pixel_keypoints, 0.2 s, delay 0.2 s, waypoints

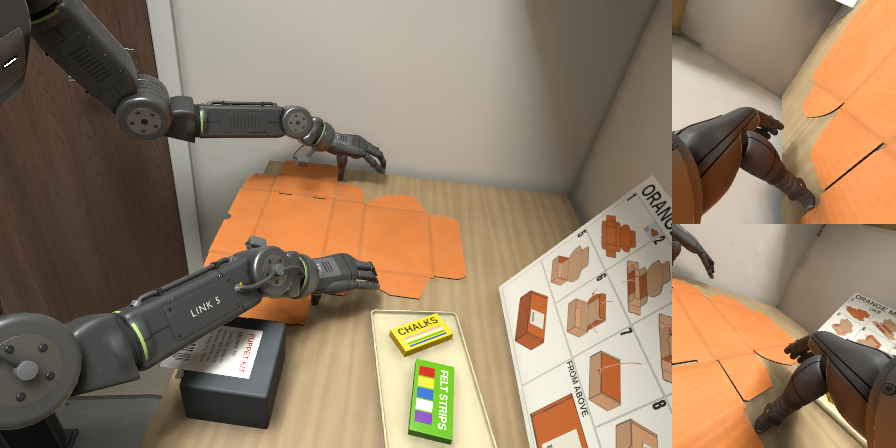R 9 104 799, 18 52 83, 89 -45 9, 81, tips 11 -12 103, 18 89 104, 3 90 105, -11 90 102, -24 88 86. L 58 -117 1096, 32 60 73, -95 18 27, 81, tips 14 13 102, 18 -89 104, 3 -90 105, -11 -90 102, -24 -88 86. Base. Camera 1442, 7 -79 -60

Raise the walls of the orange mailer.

R443546486437615489491575486t502498499i500500500m500500500r500500500l500500500 L480367489479432490520418488t501501500 B500500500
